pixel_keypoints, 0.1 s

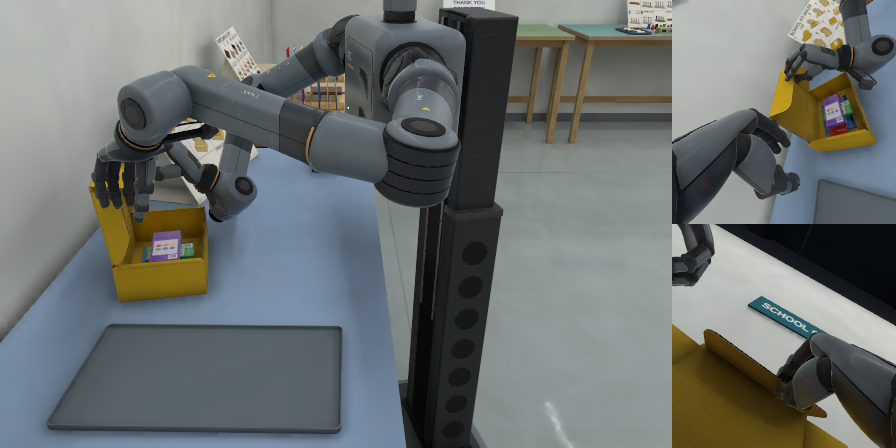R -404 -123 1131, -98 14 -16, -5 -88 -46, 0, tips 17 37 123, 24 51 125, 6 52 124, -13 51 121. L -326 -30 909, -16 89 42, 64 42 -65, 40, tips 17 -19 123, 26 -75 125, 6 -75 124, -15 -75 121. Base. Camera 1470, 0 -90 -44

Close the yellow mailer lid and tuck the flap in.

R358396501298417502296403503t500501500i500499500m500499500r500499500 L281361520296478521275458517t500499500i500500500m500500500 B500500500
